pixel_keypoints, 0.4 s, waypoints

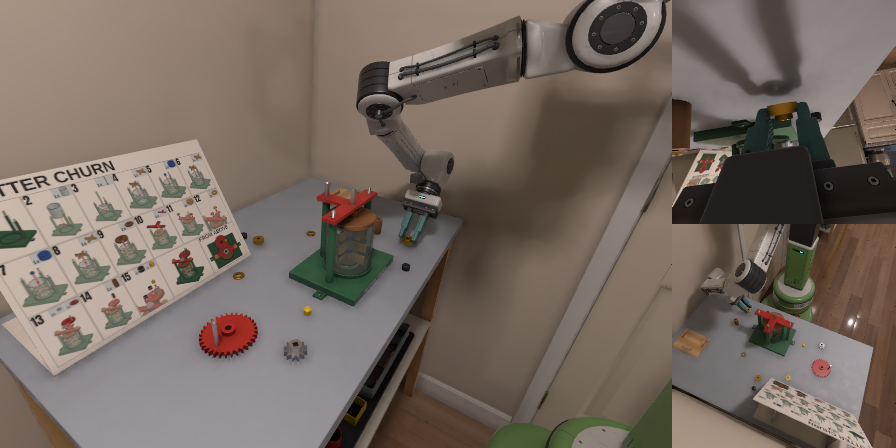R 197 32 917, -41 90 -17, 84 30 -46, 27. Base. Camera 472, 6 -88 -46

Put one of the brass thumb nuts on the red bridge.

R585452466569514490576517505 B500499500
